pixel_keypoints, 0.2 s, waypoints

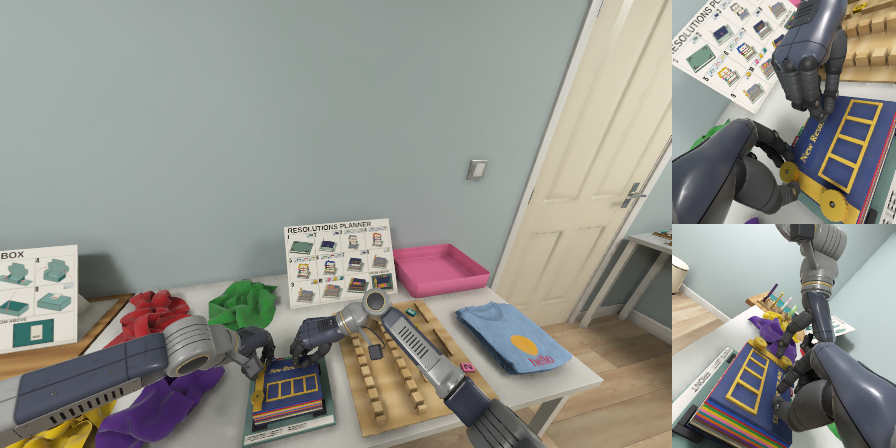R -84 341 549, -43 85 29, -88 -32 -35, 0, tips 16 39 123, 16 59 125, 6 44 74, -10 40 66, -22 39 59. L -183 343 538, 0 91 41, -37 38 -85, 23, tips 15 -27 125, 24 -65 125, 6 -66 125, -10 -40 66, -22 -39 60. Base. Head -12 24. Camera 619, 0 -91 -41

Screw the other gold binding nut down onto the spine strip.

R484660512474713518456711503t498472504i500500500m500499500r500500500l500500500 L416658503420718518426704487t503474491i498514495m499513495r500500496l501499496 B500500500 E500500
